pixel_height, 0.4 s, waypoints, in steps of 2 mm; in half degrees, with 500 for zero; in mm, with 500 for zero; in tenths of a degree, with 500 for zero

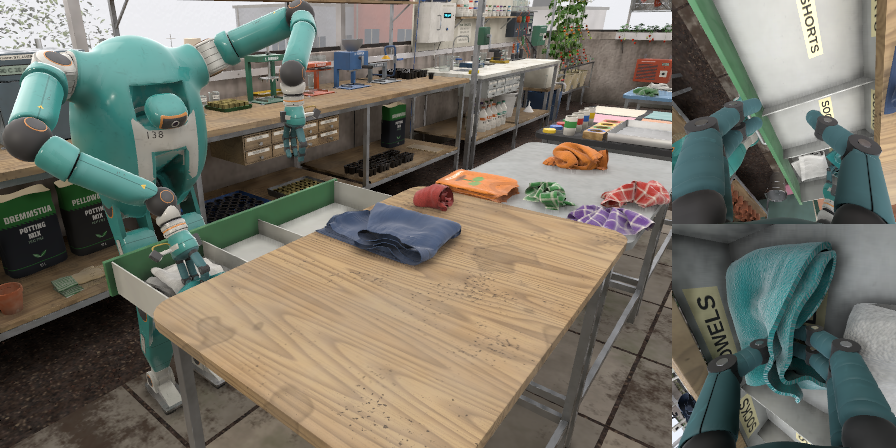R -324 594 998, 44 81 -38, -60 59 54, 7, tips 0 -11 144, 12 12 146, -12 12 145. L -123 375 1403, 1 100 0, 45 0 -89, 49, tips 0 34 146, 12 -33 147, -12 -32 147. Base. Camera 1317, 0 39 92, 100 1 0

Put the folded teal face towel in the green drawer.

R202286363501500502513t500491501i500507500m500507501 L296154471500500500501t500500500i500500500m500500500 B500500500
